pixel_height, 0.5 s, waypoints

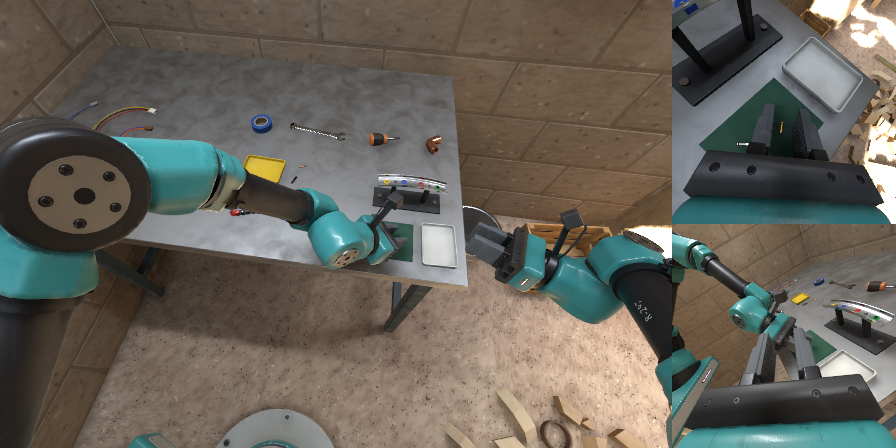R 258 480 247, -86 -2 51, 49 26 83, 26. L 136 608 316, 70 61 36, 46 0 -89, 26. Camera 641, 0 87 50, 100 0 0

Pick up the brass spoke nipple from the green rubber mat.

R477238162 L393238024500500500474
